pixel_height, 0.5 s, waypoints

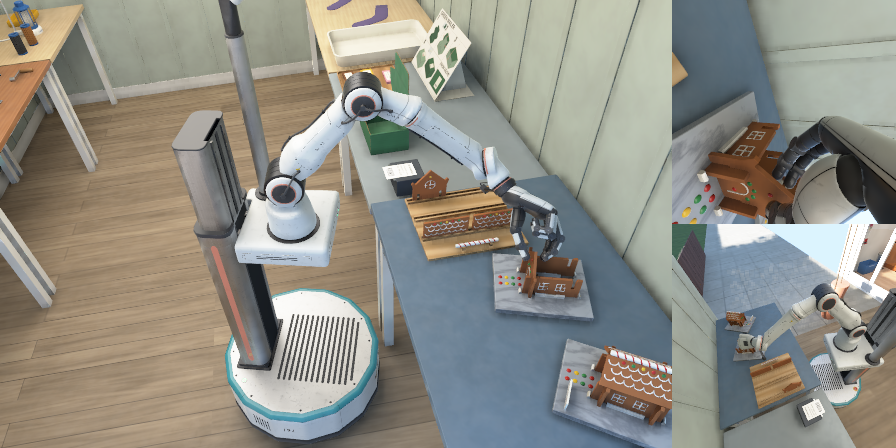R 478 1085 997, -5 65 -75, 100 0 -7, 28, tips 21 41 176, 33 91 178, 9 91 178, -14 58 90, -31 57 80. Base. Camera 1218, -5 68 73, 100 8 0

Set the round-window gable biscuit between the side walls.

R533241172500500500509t500495500i500504500m500505500r500500504l500500505 B500500500
